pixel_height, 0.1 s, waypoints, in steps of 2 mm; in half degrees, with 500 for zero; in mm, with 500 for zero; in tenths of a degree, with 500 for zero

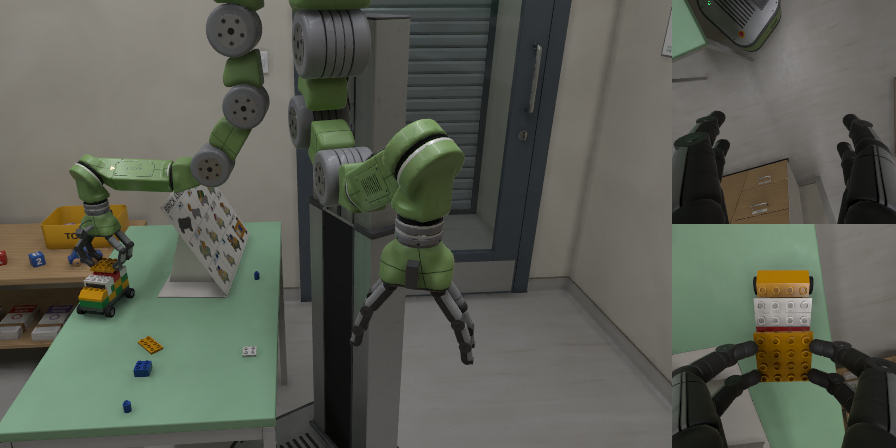R -606 679 1312, 1 100 1, -99 0 17, 52, tips 19 -34 136, 18 34 136, -18 34 136, -18 -34 136. L 104 441 632, 0 100 0, 96 0 -28, 126, tips 18 74 147, 18 -74 147, -18 -74 147, -18 74 147. Base. Camera 1507, 0 40 92, 100 0 0

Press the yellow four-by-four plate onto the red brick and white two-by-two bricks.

R106264413499501500486t500507498i500490498m500490498r500511498 L412337533500500500500 B500500500
